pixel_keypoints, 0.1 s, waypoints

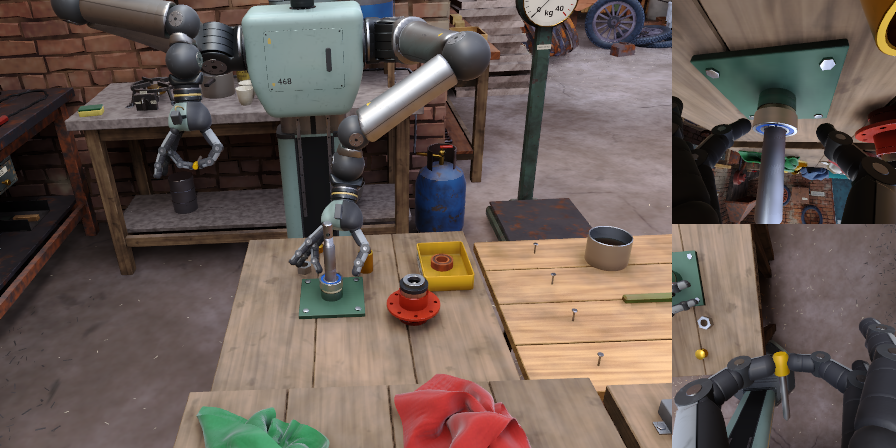R -313 -123 1323, 5 98 21, -100 5 2, 8, tips 0 -16 128, 23 78 145, 0 9 131, -23 78 145. L 3 95 1298, -10 98 -16, 97 6 -21, 64, tips 0 42 145, 23 -95 135, 0 -40 147, -23 -95 135. Base. Camera 1544, -5 -88 -47

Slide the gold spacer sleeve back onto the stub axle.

R354335499363416500355417500t500509495i500501500m500485491r500501500 L514469492531553512491548513t500501500i500493494m500500500r500494494 B500500500
